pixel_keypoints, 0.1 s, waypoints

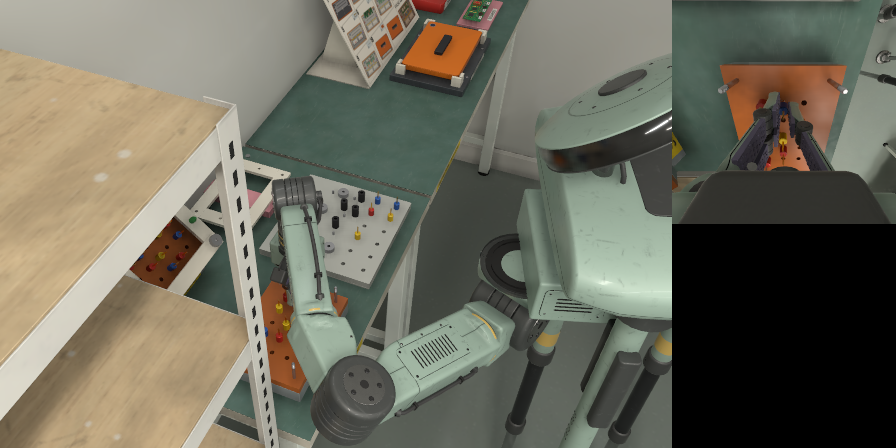R -67 131 1336, 0 71 71, 92 28 -28, 10. Base. Camera 1094, 0 -71 -71

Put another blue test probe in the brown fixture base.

R461543505459605504469610506 B500500500
